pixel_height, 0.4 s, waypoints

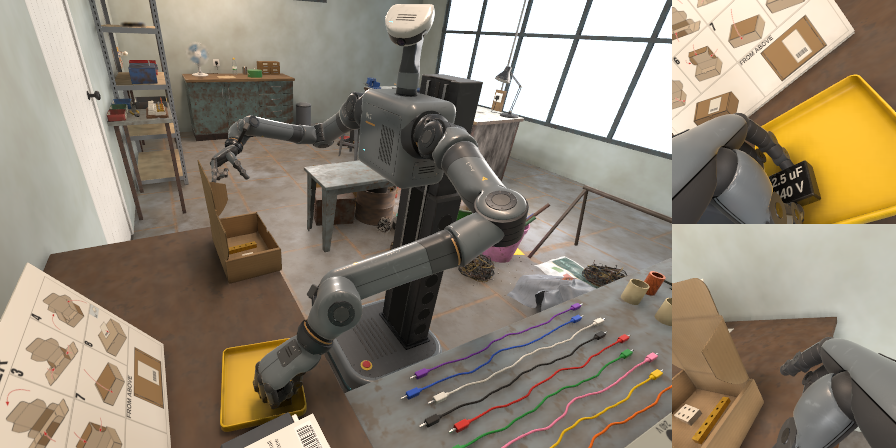R -347 464 1097, 41 64 -65, -85 0 -53, 69, tips 16 -13 122, 29 101 125, 6 43 75, -13 40 67. L -78 594 400, 0 100 0, 88 0 47, 17, tips 15 -22 123, 25 -68 124, 6 -44 71, -13 -40 63. Base. Camera 614, 2 49 87, 100 -4 0

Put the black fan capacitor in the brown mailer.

R228178150500500500501t500500500i501504498m500500500r500500499 L279389029500500500485t504480495i499517494m500500496r500499496 B500500500
